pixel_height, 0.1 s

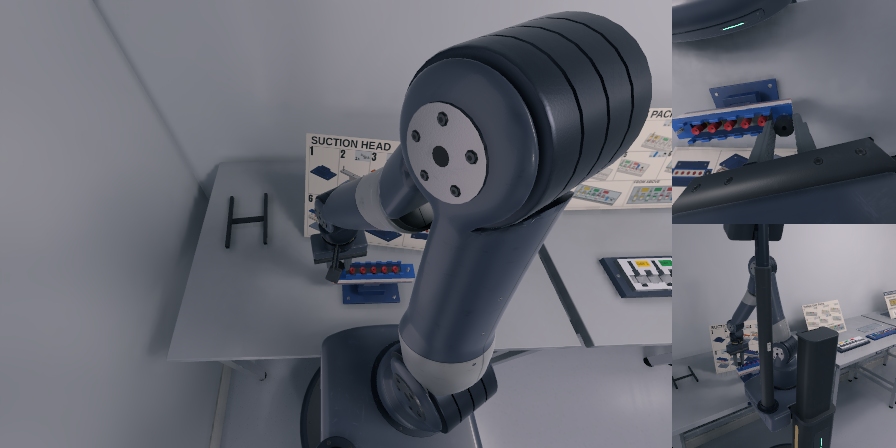R 7 616 296, 0 100 0, -98 0 -18, 27. Base. Head -2 56. Camera 744, 0 83 56, 100 0 0

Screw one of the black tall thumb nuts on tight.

R337265128500511500474 B500500500
